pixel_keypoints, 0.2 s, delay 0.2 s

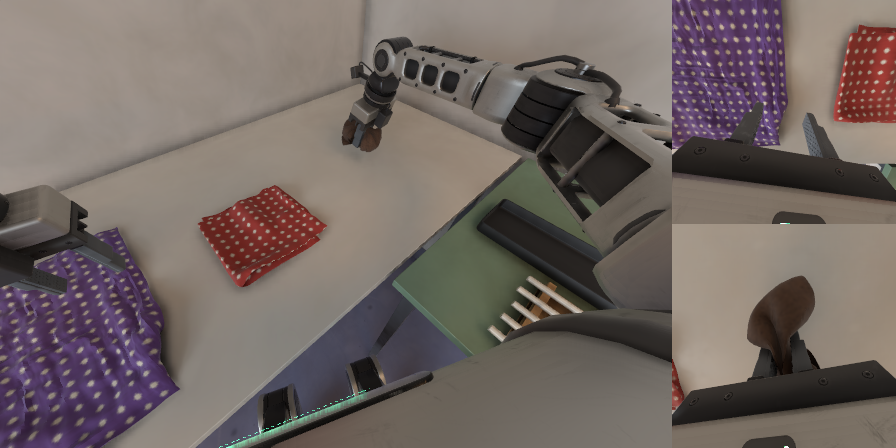R 65 -228 628, -22 45 87, 67 -58 46, 17. L -322 63 297, -5 53 84, 88 -38 29, 55. Base. Head -17 52. Camera 1213, 0 -62 -78

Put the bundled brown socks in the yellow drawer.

R542288376522363401529356396 L136496500
